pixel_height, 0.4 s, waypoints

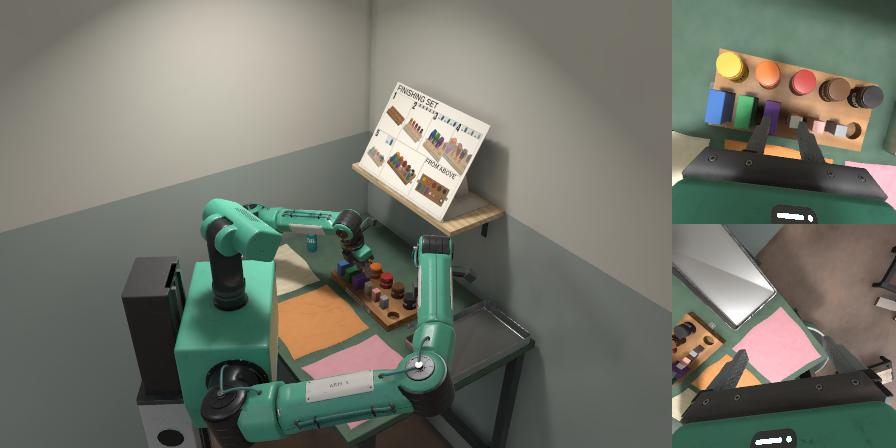R 225 1054 1203, 0 100 0, 5 0 -100, 110. L 79 1213 1619, 26 95 17, 56 0 -83, 40. Base. Camera 1321, -1 54 84, 100 1 0

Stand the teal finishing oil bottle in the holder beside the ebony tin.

R428317267500500500500 L344252119496494506506 B500500500
